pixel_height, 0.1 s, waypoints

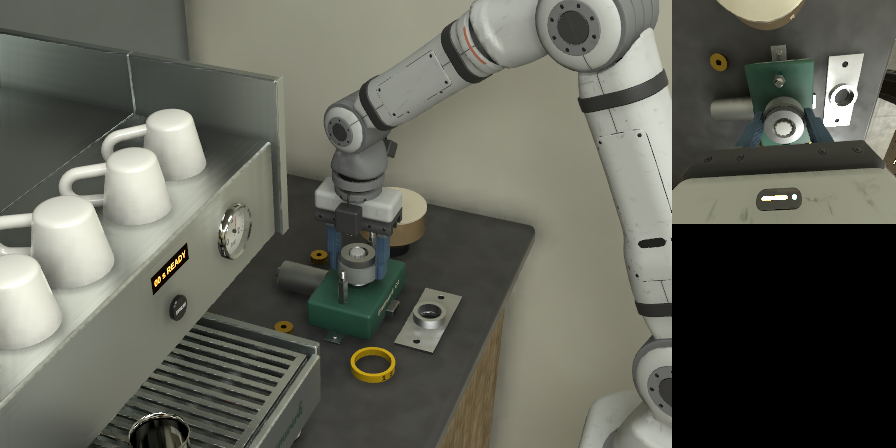R 28 791 1126, 1 100 0, 92 -1 -39, 57. Base. Camera 864, 0 54 84, 100 0 0

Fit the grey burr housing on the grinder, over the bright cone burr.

R357271058500501501490 B499500500
